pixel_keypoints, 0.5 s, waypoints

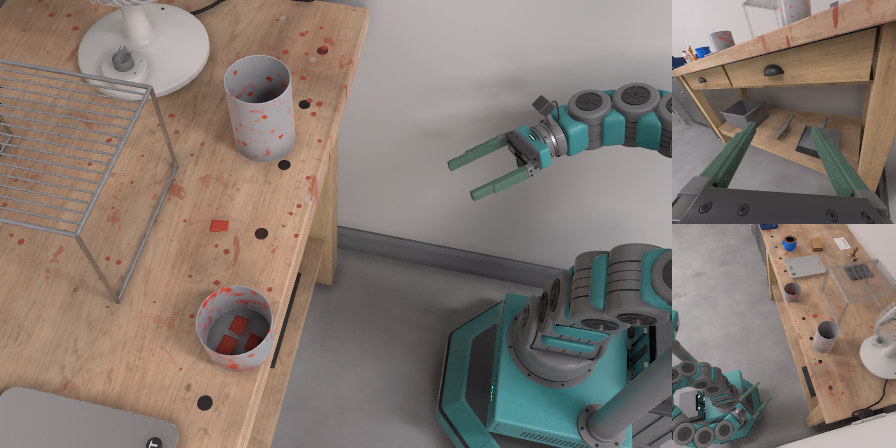R 223 -78 1154, -90 43 -1, -29 -61 74, 80. Camera 1671, 0 -53 -85

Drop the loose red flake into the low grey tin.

R704324416650401418622348419
